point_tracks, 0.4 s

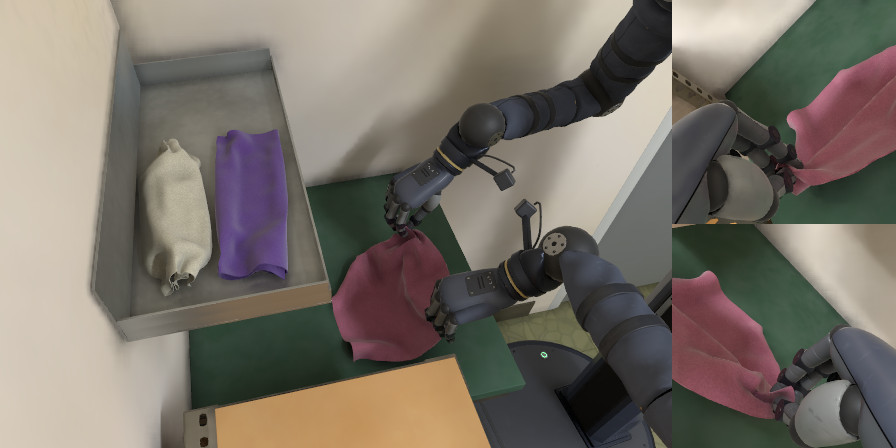R 133 8 926, -9 67 74, -90 26 -34, 0, tips 14 47 121, 19 58 125, 3 55 124, -13 52 122, -28 55 109. L 177 149 803, -9 64 76, 100 4 9, 0, tips 16 -51 120, 24 -57 126, 4 -52 124, -12 -49 122, -27 -51 109. Camera 818, -1 -64 -76
0: (421.6, 178.9, 0.837)
1: (412.3, 225.8, 0.929)
2: (402.9, 228.7, 0.922)
3: (0.014, 0.047, 0.121)
4: (0.019, 0.058, 0.125)
5: (0.003, 0.055, 0.124)
6: (-0.013, 0.052, 0.122)
7: (-0.028, 0.055, 0.109)
10: (468.8, 273.6, 0.712)
11: (452.6, 316.8, 0.804)
12: (440.3, 316.5, 0.802)
13: (0.016, -0.051, 0.120)
14: (0.024, -0.057, 0.126)
15: (0.004, -0.052, 0.124)
16: (-0.012, -0.049, 0.122)
17: (-0.027, -0.051, 0.109)

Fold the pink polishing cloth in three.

0: (421.3, 178.0, 0.836)
1: (412.1, 225.1, 0.928)
2: (402.8, 228.0, 0.921)
3: (0.020, 0.069, 0.108)
4: (0.020, 0.040, 0.118)
5: (0.004, 0.048, 0.121)
10: (468.8, 273.6, 0.712)
11: (452.1, 316.7, 0.804)
12: (439.8, 316.3, 0.802)
13: (0.019, -0.071, 0.107)
14: (0.020, -0.036, 0.117)
15: (0.005, -0.045, 0.120)
